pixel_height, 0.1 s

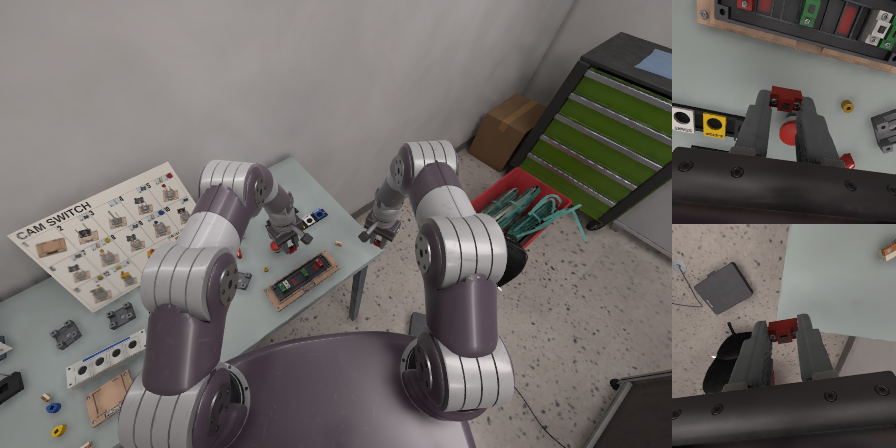R 137 812 489, 0 100 1, -84 -1 55, 27. L -147 809 471, 0 100 0, -76 0 -65, 27. Base. Camera 894, 0 82 57, 100 0 0

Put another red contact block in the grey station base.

R377241082500500500473 L293247084500460500473 B500500500
